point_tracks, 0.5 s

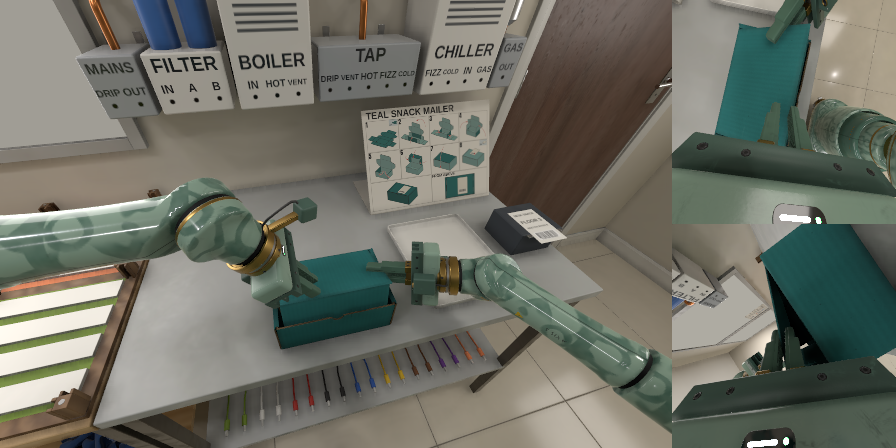R 73 92 526, -96 -1 29, 10 93 36, 6. L -42 101 444, 47 51 72, 24 72 -66, 13. Base. Head -14 42. Camera 1315, 0 -74 -67
0: (437.0, 273.6, 0.492)
1: (371.7, 263.9, 0.522)
2: (372.3, 275.3, 0.531)
10: (261.5, 253.4, 0.357)
11: (311.5, 292.6, 0.433)
12: (307.9, 275.6, 0.455)
base: (0.000, 0.000, 0.000)
head: (-0.243, 0.735)

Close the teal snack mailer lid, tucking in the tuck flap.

0: (436.7, 274.3, 0.494)
1: (371.6, 265.7, 0.524)
2: (372.1, 274.8, 0.531)
10: (248.0, 249.1, 0.381)
11: (299.6, 290.6, 0.449)
12: (297.0, 275.2, 0.473)
